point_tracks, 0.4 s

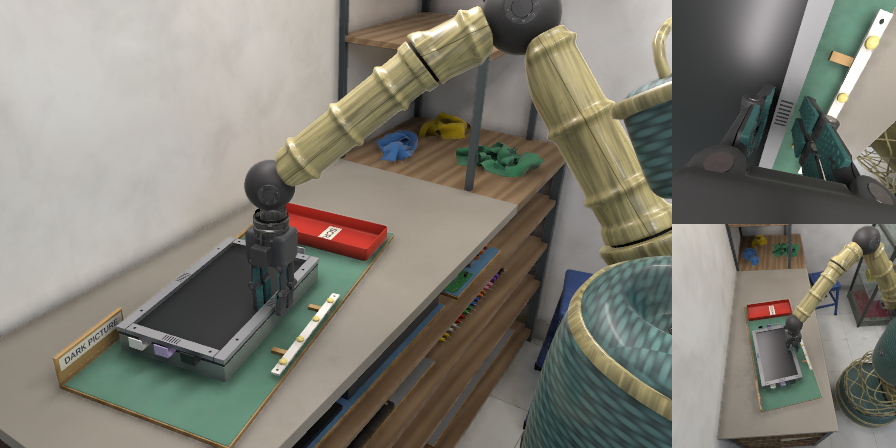R -118 139 1198, -2 89 46, 91 20 -35, 34. Camera 741, 1 -89 -46
0: (270.6, 241.0, 1.143)
1: (259.7, 293.6, 1.207)
2: (284.9, 300.6, 1.188)

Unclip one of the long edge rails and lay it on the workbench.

0: (270.7, 242.0, 1.144)
1: (267.6, 296.7, 1.203)
2: (277.0, 299.3, 1.196)
